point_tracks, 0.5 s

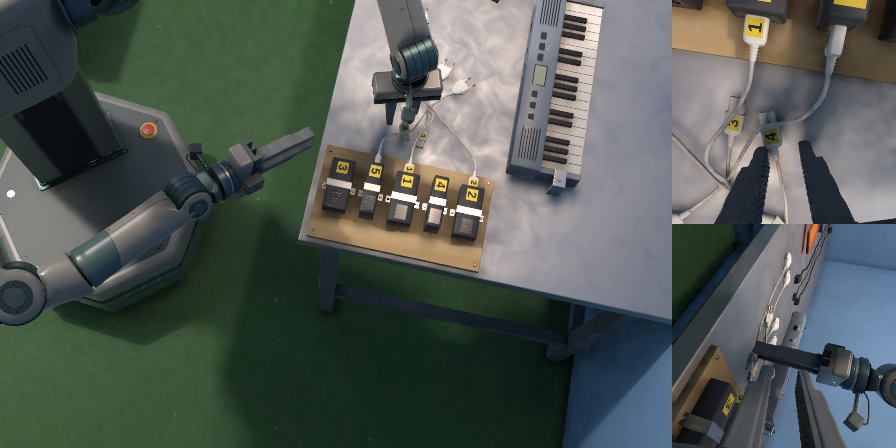R -60 -163 1638, 81 -44 39, 18 -44 -88, 24. L 132 -221 1751, -3 30 95, -100 7 -5, 31. Camera 2430, 2 -30 -95
0: (251.6, 164.3, 1.592)
1: (302.4, 144.5, 1.658)
2: (305.8, 132.5, 1.619)
10: (404.9, 90.2, 1.637)
11: (386.5, 116.9, 1.750)
12: (410.9, 115.2, 1.753)

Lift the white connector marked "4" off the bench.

0: (251.4, 164.4, 1.592)
1: (302.2, 144.5, 1.658)
2: (305.6, 132.6, 1.619)
10: (408.1, 94.7, 1.648)
11: (389.7, 121.5, 1.761)
12: (413.7, 118.6, 1.765)
